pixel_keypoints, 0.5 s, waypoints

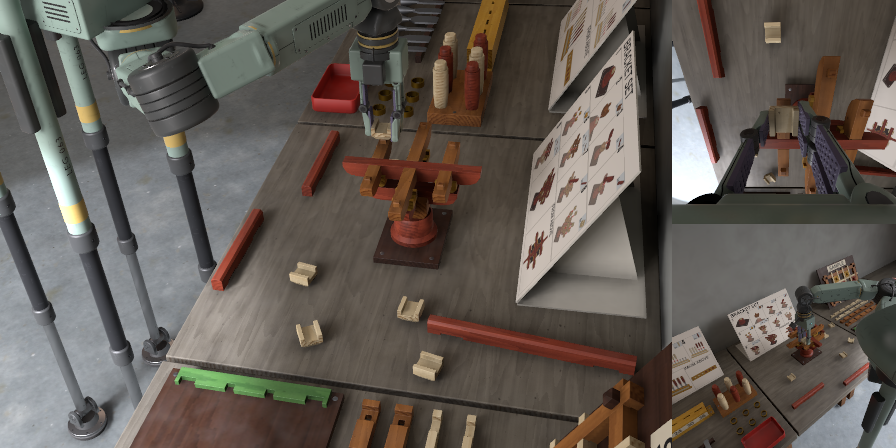R 78 -165 1429, 9 78 61, 96 9 -25, 33. Base. Camera 939, -8 -79 -61

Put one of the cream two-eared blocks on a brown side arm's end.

R542265504540359502552360508
